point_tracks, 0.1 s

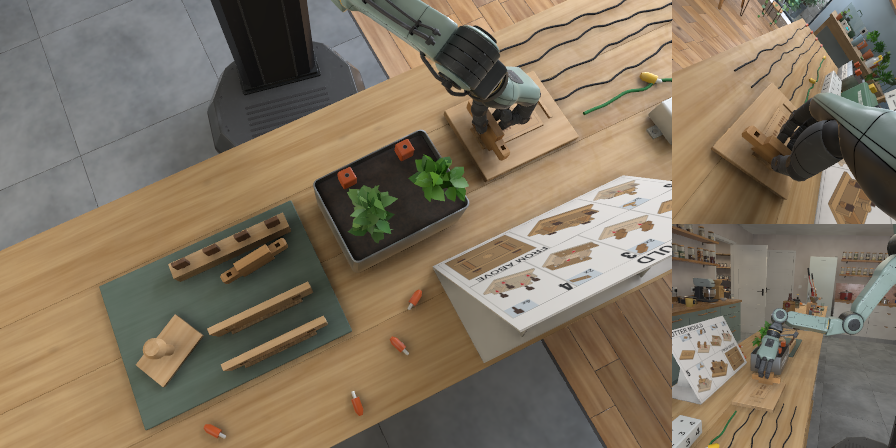R 293 -193 914, 4 46 89, 89 -42 18, 18, tips 19 38 149, 28 75 147, 5 75 146, -13 48 80. Camera 904, -4 -28 -96
0: (507.8, 74.2, 0.807)
1: (481.5, 124.6, 0.910)
2: (498.3, 117.1, 0.917)
3: (0.019, 0.038, 0.149)
4: (0.028, 0.075, 0.147)
5: (0.005, 0.075, 0.146)
6: (-0.013, 0.048, 0.080)

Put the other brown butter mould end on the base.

0: (507.8, 74.2, 0.807)
1: (477.9, 126.3, 0.909)
2: (501.9, 115.4, 0.919)
3: (0.019, 0.030, 0.148)
4: (0.030, 0.085, 0.149)
5: (0.007, 0.083, 0.149)
6: (-0.014, 0.048, 0.079)
